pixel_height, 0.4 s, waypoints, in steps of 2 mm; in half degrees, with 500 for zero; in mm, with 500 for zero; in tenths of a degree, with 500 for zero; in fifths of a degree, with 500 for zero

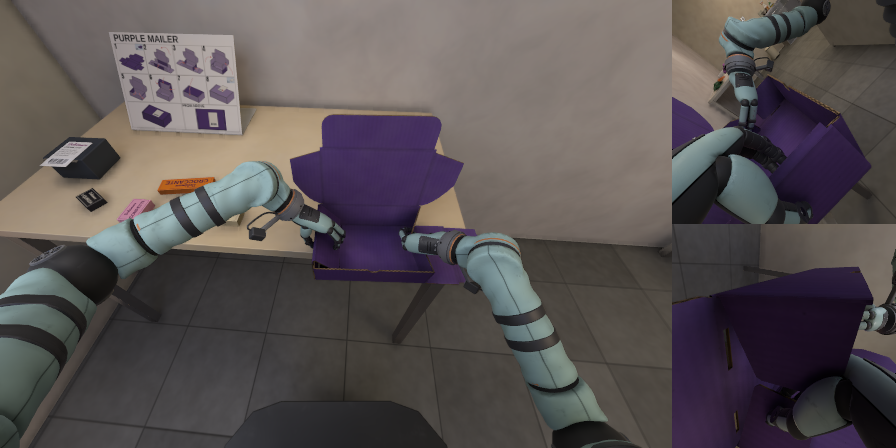R 179 491 359, 8 60 79, -100 4 8, 0, tips 12 35 104, 17 46 105, 2 43 106. L -32 482 326, 7 100 0, -100 7 6, 39, tips 13 -18 104, 17 -69 105, 3 -71 105. Base. Head 0 42. Camera 1328, 0 78 62, 100 0 0

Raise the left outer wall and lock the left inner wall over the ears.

R410234418500500500500t499528485i499478488m502492496 L318246417500500504484t500497499i500510501m500509500 B499500500 E499500
